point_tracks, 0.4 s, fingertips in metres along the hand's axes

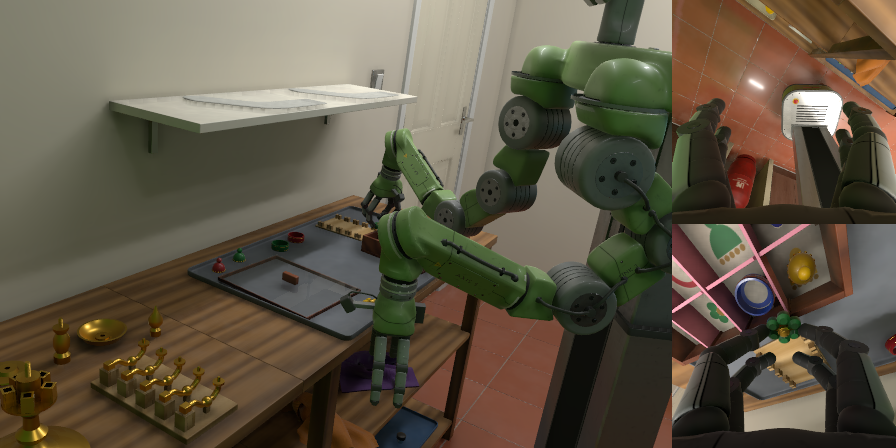R 124 -13 1843, -21 84 51, -89 5 -45, 31, tips 18 -23 147, 18 24 147, -18 18 145, -18 -18 145. L 84 253 1047, -11 94 33, 4 -32 95, 126, tips 18 74 147, 18 -74 147, -18 -74 147, -18 74 147. Base. Camera 657, 11 -94 -33
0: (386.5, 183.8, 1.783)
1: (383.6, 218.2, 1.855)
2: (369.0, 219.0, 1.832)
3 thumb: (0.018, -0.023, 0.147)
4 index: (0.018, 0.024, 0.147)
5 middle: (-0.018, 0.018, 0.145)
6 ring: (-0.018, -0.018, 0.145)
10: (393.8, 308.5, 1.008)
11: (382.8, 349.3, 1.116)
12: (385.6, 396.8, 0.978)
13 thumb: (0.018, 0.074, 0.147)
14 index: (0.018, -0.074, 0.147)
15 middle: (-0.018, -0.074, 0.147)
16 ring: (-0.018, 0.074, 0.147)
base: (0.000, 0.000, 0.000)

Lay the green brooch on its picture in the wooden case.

0: (410.3, 182.8, 1.823)
1: (405.6, 216.8, 1.891)
2: (395.2, 217.0, 1.878)
3 thumb: (0.018, -0.018, 0.146)
4 index: (0.018, 0.017, 0.145)
10: (393.8, 308.7, 1.008)
11: (382.8, 349.4, 1.116)
12: (385.6, 397.0, 0.978)
